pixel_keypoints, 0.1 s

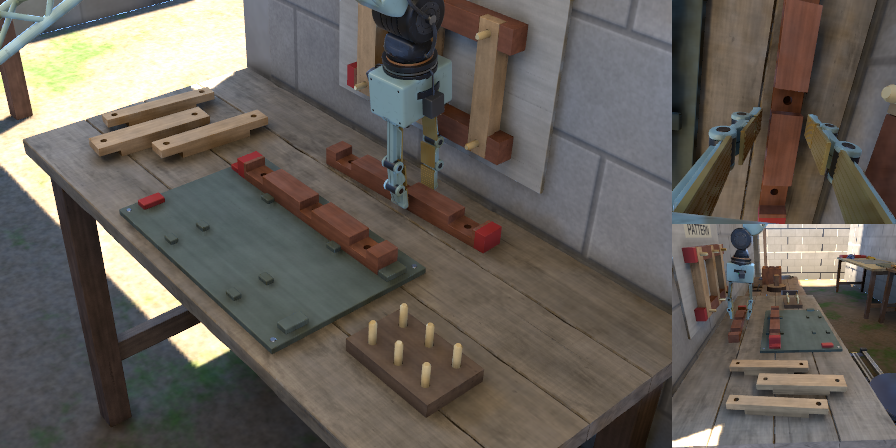R 141 -71 1592, 9 77 63, 74 -47 48, 63. Camera 1693, 0 -82 -57

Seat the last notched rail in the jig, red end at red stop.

R577360506559460501591433504
